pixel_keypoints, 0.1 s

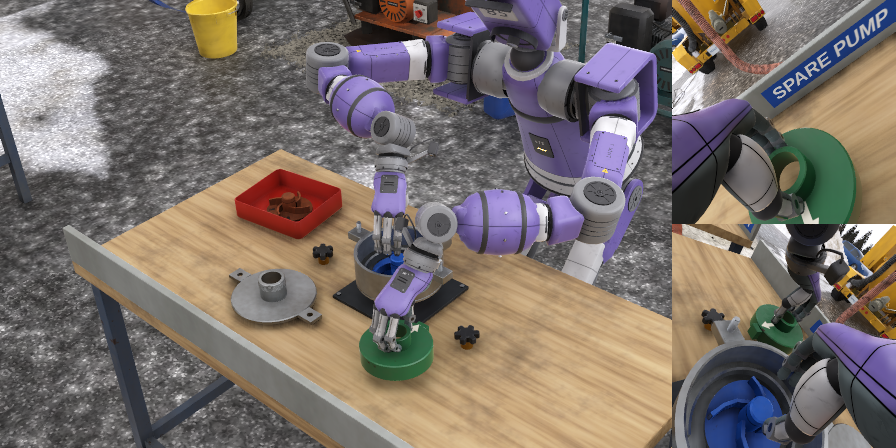R 119 35 1868, 4 88 48, -17 48 -86, 46, tips 15 16 124, 21 77 125, 4 77 126, -13 78 122. L 108 200 1707, 8 83 55, 70 -44 56, 48, tips 13 -15 125, 20 -79 125, 4 -78 126, -13 -71 121. Base. Camera 1200, -8 -83 -55

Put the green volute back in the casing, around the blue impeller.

R551427503553502502543525489t500487500i500513500m500513500r500513500 L554532495566602493547623497t503467491i500520496m501513496r500500500 B500500500
